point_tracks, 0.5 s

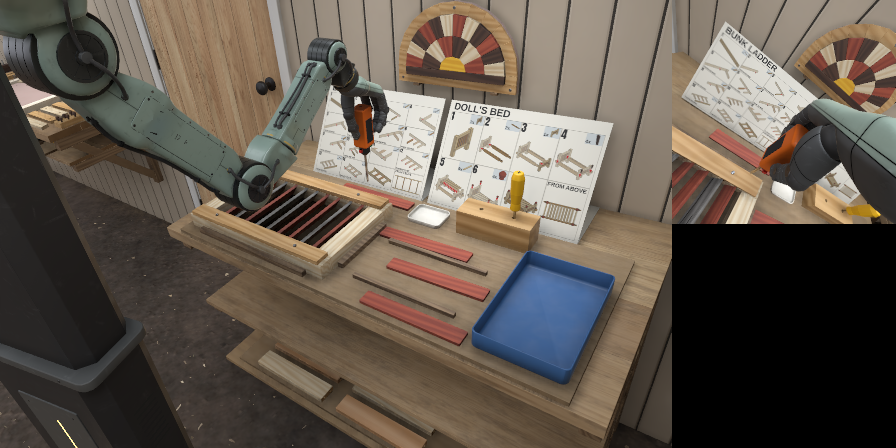R 69 -248 1332, 12 82 56, 61 -51 61, 36, tips 20 29 148, 27 84 150, 5 84 150, -16 78 145. Camera 1642, -12 -82 -56
0: (357.0, 83.2, 1.266)
1: (355.4, 132.2, 1.315)
2: (367.7, 123.9, 1.349)
3: (0.020, 0.029, 0.148)
4: (0.027, 0.084, 0.150)
5: (0.005, 0.084, 0.150)
6: (-0.016, 0.078, 0.145)

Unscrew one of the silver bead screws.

0: (346.0, 92.6, 1.294)
1: (346.3, 139.1, 1.348)
2: (355.4, 133.0, 1.373)
3: (0.023, 0.067, 0.134)
4: (0.026, 0.057, 0.142)
5: (0.005, 0.071, 0.146)
